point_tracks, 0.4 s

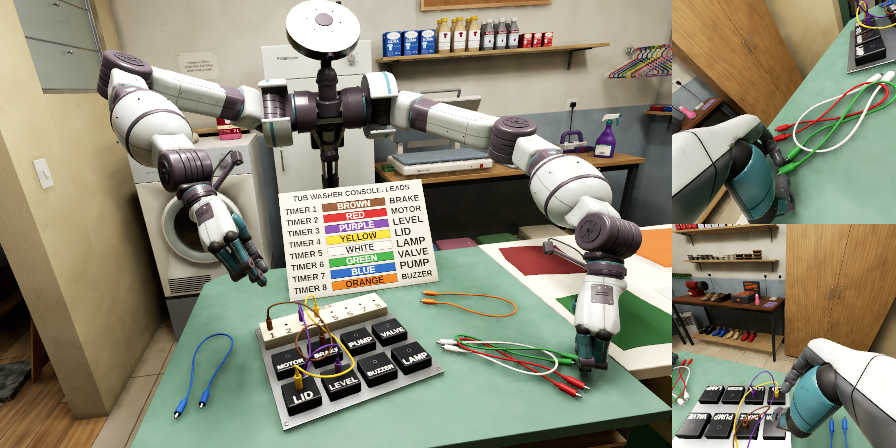R -145 90 691, 55 76 35, 11 35 -93, 14, tips 21 34 153, 23 82 155, 9 54 92. L 483 268 714, 7 94 34, 45 -33 83, 5, tips 24 -40 133, 27 -76 135, 8 -54 93. Base. Camera 536, -7 -93 -35
0: (215.9, 222.4, 0.650)
1: (258.9, 266.3, 0.707)
2: (257.4, 274.7, 0.676)
3: (0.021, 0.034, 0.153)
4: (0.023, 0.082, 0.155)
5: (0.009, 0.054, 0.092)
10: (592.2, 307.3, 0.674)
11: (581.3, 356.1, 0.725)
12: (582.7, 364.2, 0.704)
13: (0.024, -0.040, 0.133)
14: (0.027, -0.076, 0.135)
15: (0.008, -0.054, 0.093)
base: (0.000, 0.000, 0.000)

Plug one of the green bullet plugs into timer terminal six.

0: (215.9, 222.5, 0.650)
1: (259.0, 266.4, 0.707)
2: (257.5, 274.8, 0.676)
4: (0.023, 0.083, 0.155)
5: (0.009, 0.054, 0.093)
10: (590.3, 307.0, 0.675)
11: (579.7, 356.5, 0.724)
12: (580.8, 363.0, 0.707)
13: (0.024, -0.045, 0.133)
14: (0.027, -0.070, 0.135)
